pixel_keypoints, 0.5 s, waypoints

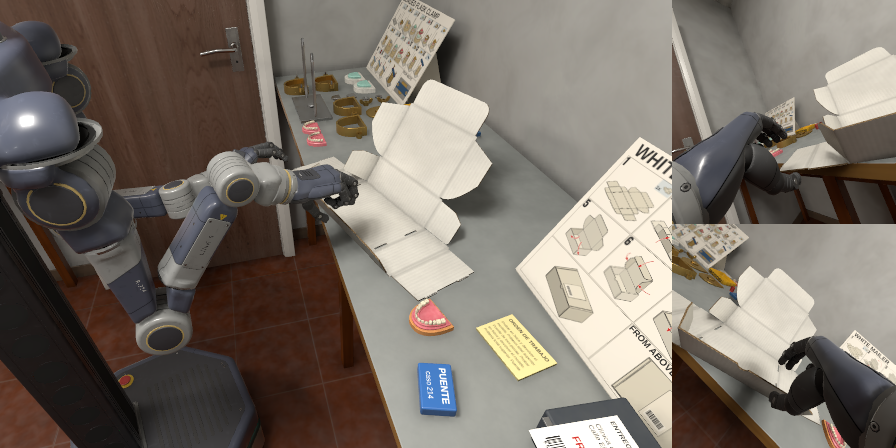R -2 -32 837, 38 57 73, 76 -64 10, 44, tips 15 20 125, 24 79 126, 6 79 126, -10 40 66, -22 39 60. L -141 -122 1032, 72 17 67, -28 96 7, 59, tips 15 -12 125, 21 -85 126, 4 -86 125, -13 -85 122, -27 -83 111. Base. Camera 598, -3 -78 -62

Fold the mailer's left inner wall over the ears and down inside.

R473430520490500520509475516t499502500i500494500m500494500r500499500l501500500 L398406505437446504445404505t500501500i500501499m500503500r500501500l499496498 B500500500
